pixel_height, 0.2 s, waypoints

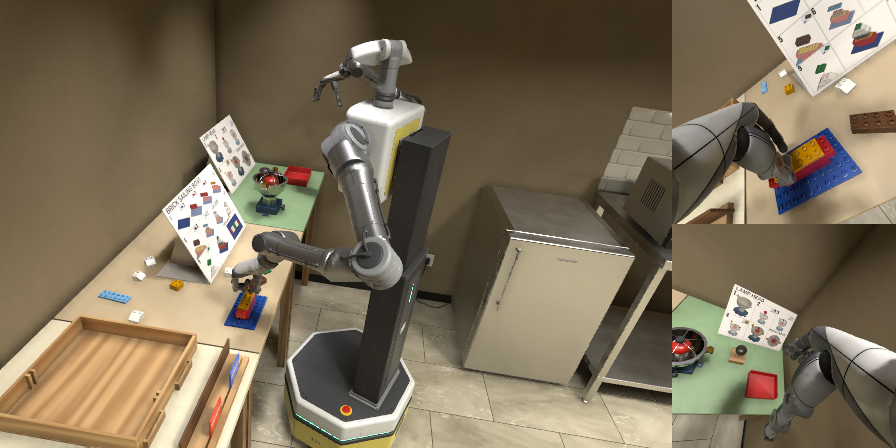R 14 479 2016, 0 100 0, -87 0 49, 104, tips 9 -10 133, 25 112 135, 7 113 135, -11 113 131. L -181 873 1091, 0 100 0, 100 0 -9, 0, tips 18 -40 122, 19 -62 124, 7 -47 77, -11 -43 71. Base. Camera 951, 5 48 88, 99 -11 0

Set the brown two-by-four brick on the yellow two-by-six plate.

R326101472 L246291078500500500500t500501500i500500500m500499502r500500501 B500500500
